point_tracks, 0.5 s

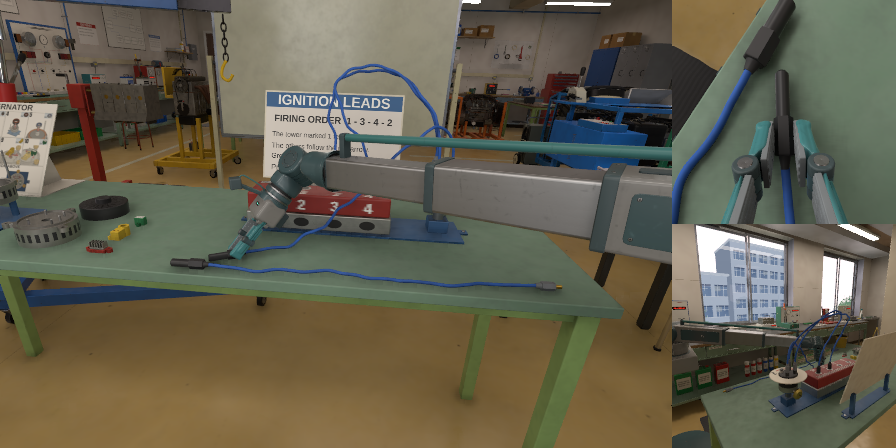R -218 56 814, -61 79 3, -42 -36 84, 15. Base. Camera 389, 3 -92 -38
0: (268.9, 205.0, 0.810)
1: (237.9, 251.5, 0.800)
2: (234.8, 245.0, 0.829)
base: (0.000, 0.000, 0.000)

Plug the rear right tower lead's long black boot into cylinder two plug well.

0: (271.4, 178.9, 0.784)
1: (243.1, 227.8, 0.787)
2: (240.9, 224.2, 0.803)
